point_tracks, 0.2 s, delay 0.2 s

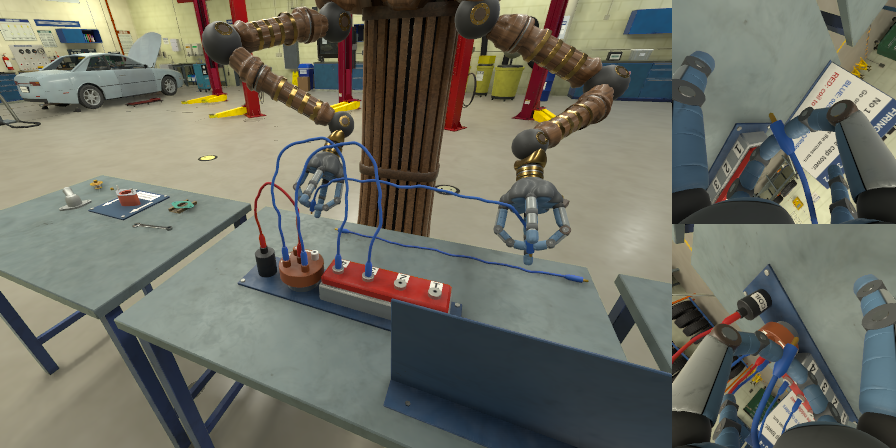R -75 -47 946, -33 94 -7, 94 32 -13, 10, tips 0 -15 162, 116 0 177, 1 14 161, -127 0 173. L 462 62 729, -16 95 -26, 86 1 -50, 10, tips 0 14 161, 116 0 177, 1 -15 161, -116 0 177. Base. Camera 592, -2 -86 -51
0: (323.6, 171.7, 0.955)
1: (306.3, 206.3, 0.948)
2: (315.3, 209.3, 0.944)
3: (0.000, -0.015, 0.162)
4: (0.116, 0.000, 0.177)
5: (0.001, 0.014, 0.161)
6: (-0.127, 0.000, 0.173)
10: (528.8, 202.0, 0.760)
11: (536.4, 249.4, 0.721)
12: (521.7, 248.8, 0.736)
13: (0.000, 0.014, 0.161)
14: (0.116, 0.000, 0.177)
15: (0.001, -0.015, 0.161)
16: (-0.116, 0.000, 0.177)
base: (0.000, 0.000, 0.000)

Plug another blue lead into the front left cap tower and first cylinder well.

0: (324.3, 175.4, 0.935)
1: (312.0, 212.4, 0.918)
2: (318.2, 213.4, 0.912)
3: (0.000, 0.000, 0.150)
4: (0.115, 0.000, 0.177)
5: (0.000, -0.007, 0.144)
6: (-0.130, 0.000, 0.170)
10: (487.4, 199.9, 0.779)
11: (485.3, 245.4, 0.744)
12: (476.4, 243.9, 0.752)
13: (0.000, 0.002, 0.151)
15: (0.000, 0.007, 0.143)
